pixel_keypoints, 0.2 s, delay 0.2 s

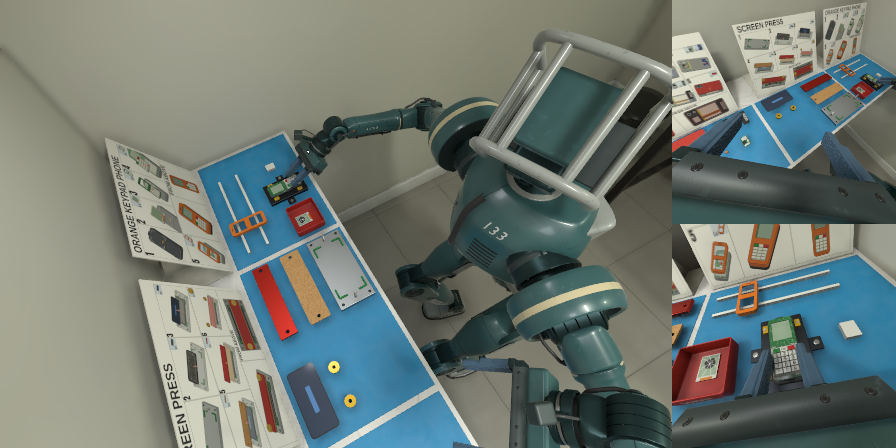R -140 -146 1203, -66 64 39, -45 -75 49, 34. L 202 276 581, -71 20 68, 29 -80 53, 110. Base. Camera 988, -9 -50 -86

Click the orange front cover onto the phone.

R479389496459439495451419499 L715785500 B500500500
